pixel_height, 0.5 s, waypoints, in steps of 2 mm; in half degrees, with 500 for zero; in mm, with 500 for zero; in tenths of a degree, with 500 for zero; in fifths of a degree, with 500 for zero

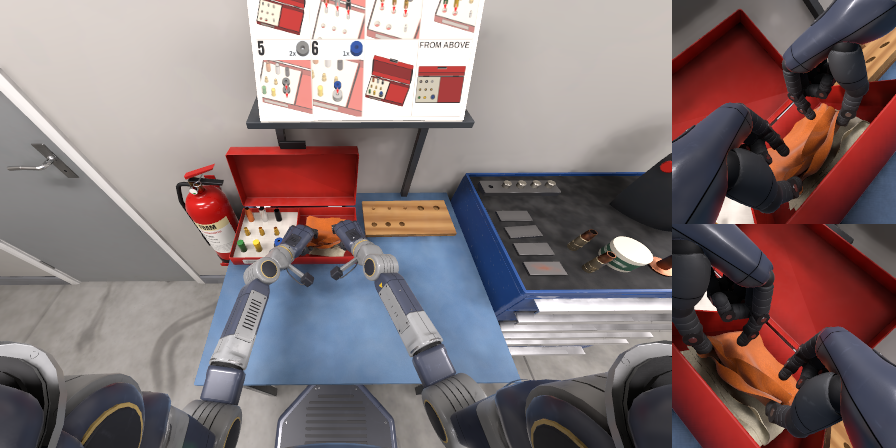R 5 672 466, -23 86 45, -40 -50 77, 15, tips 15 26 124, 15 68 126, 7 43 72, -10 41 65, -22 39 58. L -76 670 447, 22 87 45, -39 50 -77, 14, tips 15 -26 124, 15 -68 126, 7 -44 74, -10 -40 66, -21 -39 59. Base. Head 0 52. Camera 1572, 0 79 61, 100 0 0

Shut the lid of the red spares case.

R339236456501500501505t500497500i500503500m500500501r500500500l500500500 L309240457500500500505t500504500i500497500m500501500r500500500l500501499 B500500500 E499500
